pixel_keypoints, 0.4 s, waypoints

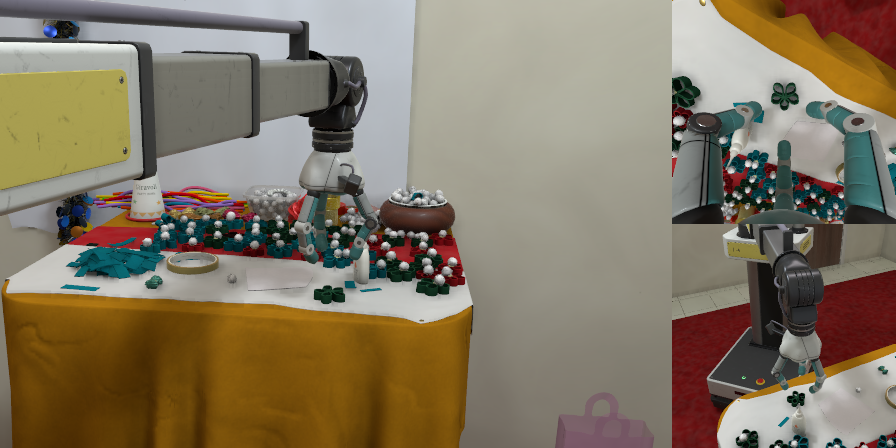R -9 37 1037, -3 97 25, -98 -7 18, 58, tips 0 -37 147, 32 19 147, -32 19 147. Camera 1142, 2 -97 -25

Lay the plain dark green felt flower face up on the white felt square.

R495418494521539494467533494t500500501i500500500m500500500
